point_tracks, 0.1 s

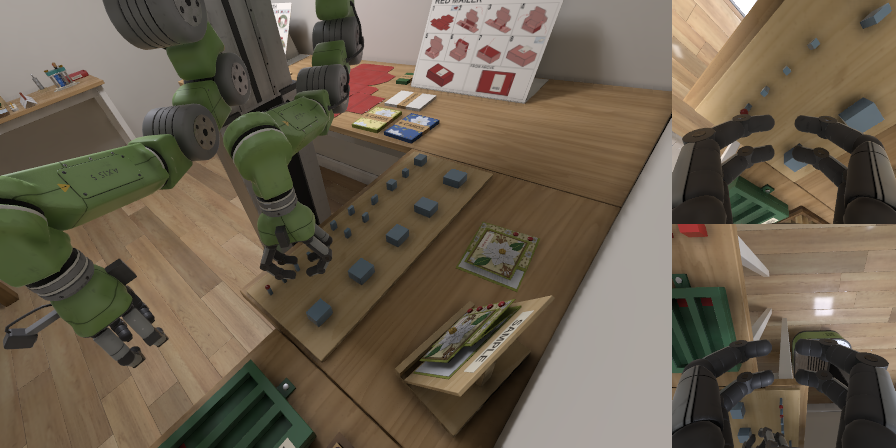R -289 173 491, 20 70 68, -70 -38 60, 22, tips 18 -19 131, 18 19 130, -18 19 131, -18 -19 130. L -61 86 607, 19 77 62, 98 -16 -10, 19, tips 19 18 130, 18 -17 131, -18 -18 131, -18 17 131. Base. Camera 1312, -18 -72 -67
0: (87.5, 293.3, 0.409)
1: (149.9, 345.2, 0.478)
2: (140.2, 328.7, 0.504)
3: (0.018, -0.019, 0.131)
4: (0.018, 0.019, 0.130)
5: (-0.018, 0.019, 0.131)
6: (-0.018, -0.019, 0.130)
10: (284.2, 219.2, 0.533)
11: (312.4, 267.1, 0.605)
12: (292.2, 270.0, 0.609)
13: (0.019, 0.018, 0.130)
14: (0.018, -0.017, 0.131)
15: (-0.018, -0.018, 0.131)
16: (-0.018, 0.017, 0.131)
base: (0.000, 0.000, 0.000)

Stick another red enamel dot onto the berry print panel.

0: (87.4, 293.2, 0.409)
1: (149.8, 345.0, 0.479)
2: (140.2, 328.7, 0.504)
3: (0.018, -0.020, 0.131)
5: (-0.018, 0.019, 0.130)
10: (261.5, 223.9, 0.534)
11: (292.0, 271.2, 0.606)
12: (272.1, 273.8, 0.610)
13: (0.019, 0.017, 0.130)
